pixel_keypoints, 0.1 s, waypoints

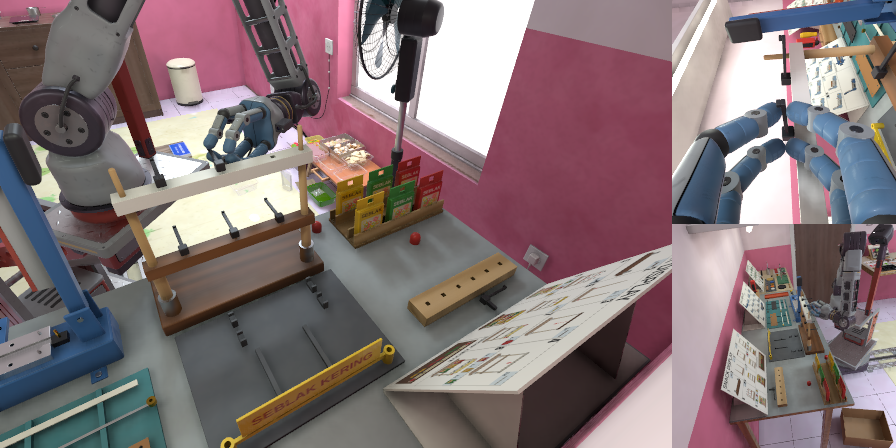R -180 -118 581, -40 57 -72, 3 79 61, 3, tips 18 -9 147, 18 10 147, -18 8 146, -18 -7 146. Base. Camera 572, 1 -77 -64

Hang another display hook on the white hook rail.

R427346499385376497388400503t500498500i500502500m500502500r500498500 B499501499
